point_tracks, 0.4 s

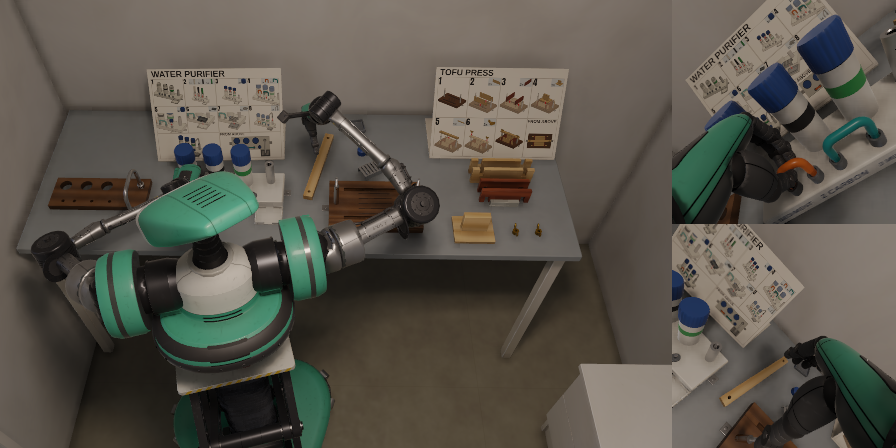R -69 -246 1705, -1 59 81, -25 -78 57, 96, tips 15 -12 123, 21 106 124, 4 106 125, -13 107 122, -28 104 102. L -419 -117 1885, 1 31 95, -3 95 -31, 7, tips 15 -35 124, 23 -57 125, 6 -57 125, -10 -43 56, -22 -42 51. Base. Camera 1533, 1 -59 -80
0: (309.1, 101.8, 1.609)
1: (315.1, 149.1, 1.672)
2: (305.5, 120.0, 1.738)
3: (0.015, -0.012, 0.123)
4: (0.021, 0.106, 0.124)
5: (0.004, 0.106, 0.125)
6: (-0.013, 0.107, 0.122)
7: (-0.028, 0.104, 0.102)
10: (189.1, 169.7, 1.771)
11: (198.1, 189.0, 1.881)
12: (198.9, 180.8, 1.889)
13: (0.015, -0.035, 0.124)
14: (0.023, -0.057, 0.125)
15: (0.006, -0.057, 0.125)
16: (-0.010, -0.043, 0.056)
17: (-0.022, -0.042, 0.051)
base: (0.000, 0.000, 0.000)

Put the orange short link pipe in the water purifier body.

10: (189.1, 169.8, 1.771)
11: (198.0, 189.7, 1.880)
12: (199.0, 180.5, 1.890)
13: (0.015, -0.034, 0.124)
14: (0.023, -0.060, 0.125)
15: (0.006, -0.059, 0.125)
17: (-0.021, -0.041, 0.051)
